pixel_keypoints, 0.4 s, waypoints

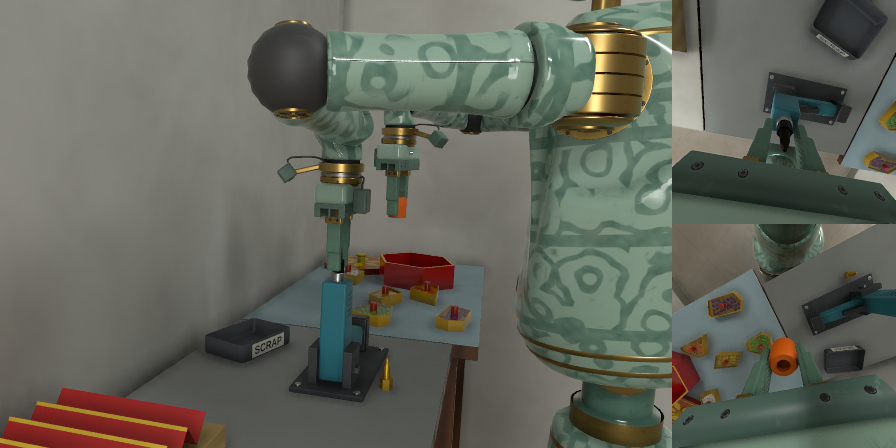R 116 -30 1096, -3 99 14, -45 11 -88, 33. L 3 57 889, -4 99 14, 28 -12 95, 30. Base. Camera 1140, 3 -99 -14

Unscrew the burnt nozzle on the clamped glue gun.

R562381500563473496555477504 L504439499515552484486555515 B500500500
